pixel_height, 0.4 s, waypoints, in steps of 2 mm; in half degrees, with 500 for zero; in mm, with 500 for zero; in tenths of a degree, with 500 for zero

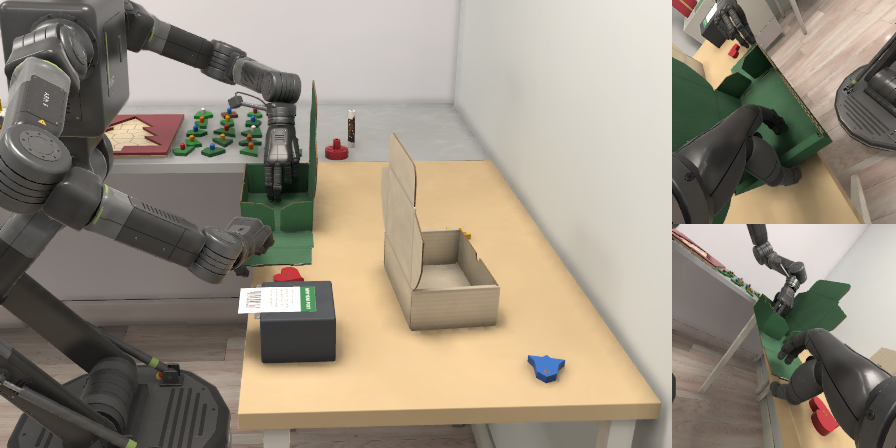R -158 638 1295, 13 83 55, 19 -56 80, 37, tips 15 21 125, 24 73 125, 6 73 125, -10 40 66, -21 39 60. L -132 631 1639, 0 98 19, -1 -19 98, 64, tips 15 -5 124, 23 -83 125, 7 -84 125, -10 -41 65, -21 -39 59. Base. Camera 1455, 0 40 92, 100 -1 0

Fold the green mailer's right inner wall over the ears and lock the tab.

R249244415502500499501t500500500i500500500m500500500r500500499l500499500 L273190408503501501497t500499500i501501500m500500500r500500500l500500499 B500500500
